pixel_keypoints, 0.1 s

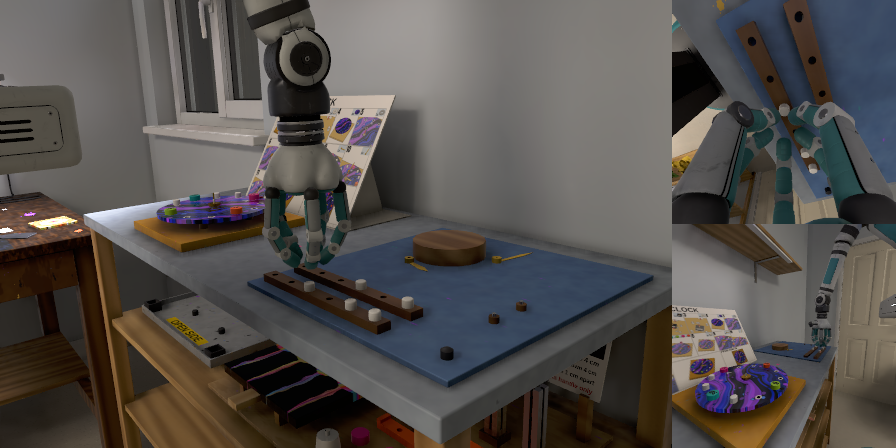R -38 40 761, 4 97 24, 77 12 -62, 25, tips 0 -20 147, 20 -6 147, 12 17 147, -12 17 147, -19 -7 147. Base. Camera 295, -4 -97 -24

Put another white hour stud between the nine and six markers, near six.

R467423508458549508485558505t500501499i500500500m500500500r500500500l500501500 B500500500
